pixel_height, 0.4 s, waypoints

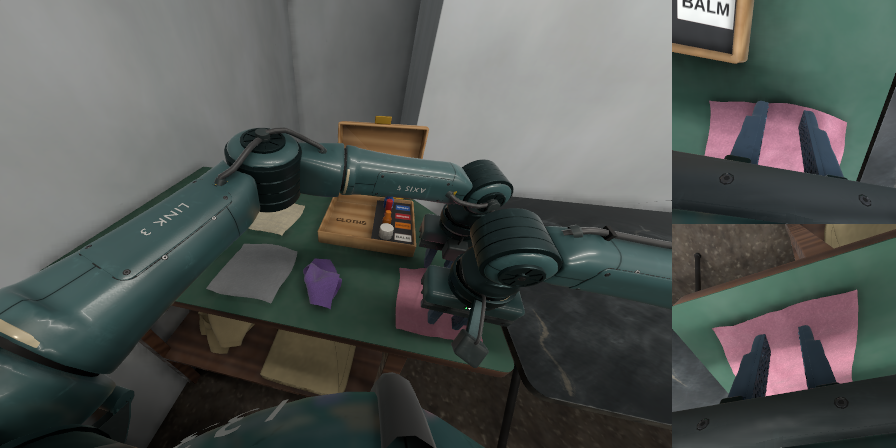R 184 364 194, 5 99 16, -97 0 26, 28. L 219 368 321, 4 99 16, 96 0 -27, 31. Base. Head 13 39. Camera 405, 0 63 78, 100 0 0

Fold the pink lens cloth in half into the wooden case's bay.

R440323024500500500500 L435268020500500500499 B500500500 E501500
